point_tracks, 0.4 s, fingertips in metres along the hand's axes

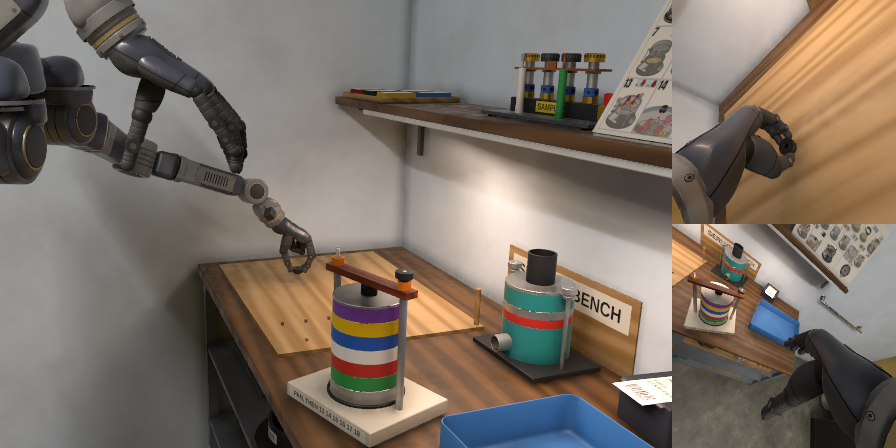R -173 -71 763, -2 97 24, 99 -2 17, 96, tips 15 -12 123, 21 106 124, 4 106 125, -13 107 122, -28 104 102. L -103 115 1806, -2 97 24, -97 5 -25, 20, tips 15 -30 124, 24 -66 125, 5 -64 125, -10 -41 58, -21 -41 53. Base. Camera 589, 2 -97 -24
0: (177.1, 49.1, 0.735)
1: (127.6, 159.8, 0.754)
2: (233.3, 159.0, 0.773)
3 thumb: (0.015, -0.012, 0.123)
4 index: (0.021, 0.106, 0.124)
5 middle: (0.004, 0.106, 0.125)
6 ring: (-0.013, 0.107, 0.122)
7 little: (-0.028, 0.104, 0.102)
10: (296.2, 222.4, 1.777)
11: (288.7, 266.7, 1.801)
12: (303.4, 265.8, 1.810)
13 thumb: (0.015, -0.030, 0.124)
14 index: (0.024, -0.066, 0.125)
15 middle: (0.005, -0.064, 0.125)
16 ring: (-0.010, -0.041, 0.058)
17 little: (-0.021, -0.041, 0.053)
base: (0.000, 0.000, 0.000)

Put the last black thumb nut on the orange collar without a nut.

0: (176.9, 49.4, 0.735)
1: (127.4, 160.1, 0.754)
2: (233.2, 159.3, 0.773)
10: (298.8, 212.9, 1.710)
11: (293.7, 258.8, 1.736)
12: (303.4, 258.4, 1.741)
13 thumb: (0.018, -0.059, 0.112)
14 index: (0.022, -0.049, 0.119)
15 middle: (0.005, -0.050, 0.119)
16 ring: (-0.011, -0.042, 0.057)
17 little: (-0.021, -0.042, 0.051)
